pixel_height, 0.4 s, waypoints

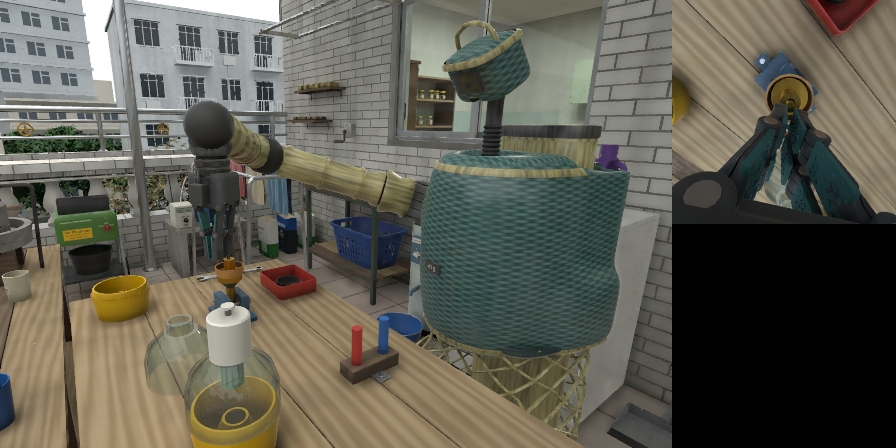R -226 233 719, 1 100 0, 90 -1 -44, 6. Camera 390, 0 25 97, 100 0 0

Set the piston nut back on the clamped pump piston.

R227248147500500500494
